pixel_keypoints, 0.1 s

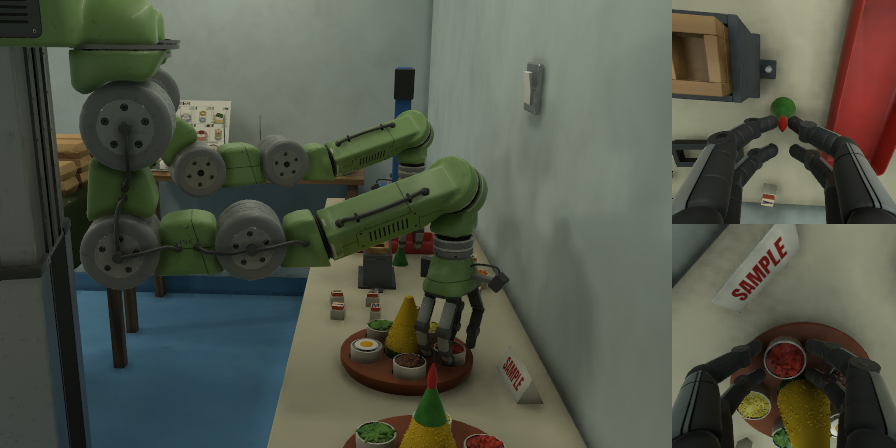R 178 189 1047, 2 96 27, -64 22 -74, 48, tips 19 -32 146, 18 32 146, -18 33 146, -18 -30 146. L 167 39 1534, -1 96 27, 0 -27 96, 10, tips 18 11 147, 18 -15 146, -18 -14 146, -18 14 146. Base. Camera 514, 1 -96 -28

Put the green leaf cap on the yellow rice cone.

R616569499624665502600689498t499498500i500500500m500501500r500498500 L573448500571522498572527502t500497500i500501500m500504500r500496500 B500500500
